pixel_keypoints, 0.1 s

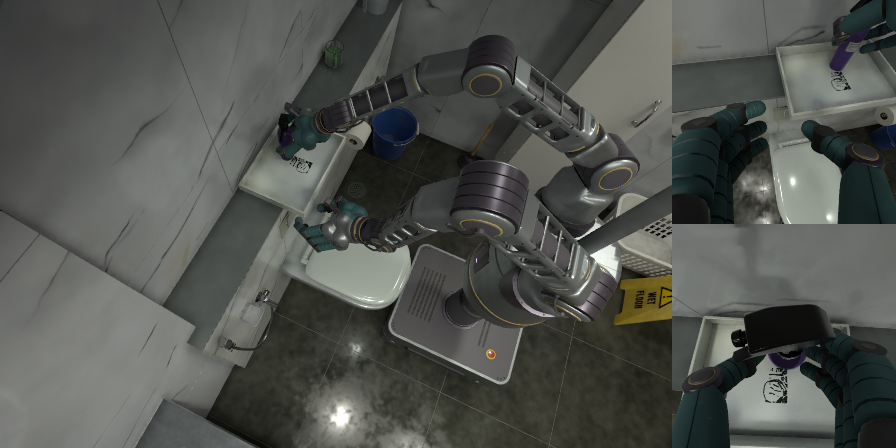R -185 -315 1509, -60 7 79, 37 -86 35, 67, tips 0 -46 231, 37 41 234, 0 49 235, -37 42 234. L -72 -19 1377, -62 -14 78, 58 -75 32, 60, tips 0 45 232, 37 -43 234, 0 -43 235, -37 -43 235. Camera 2305, 5 -39 -92

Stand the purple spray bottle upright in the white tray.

R467361500445389499456358501t500496500i500506501m500500500r500505501 L500498500486475501470505499t500500500i500500500m500500500r500500500
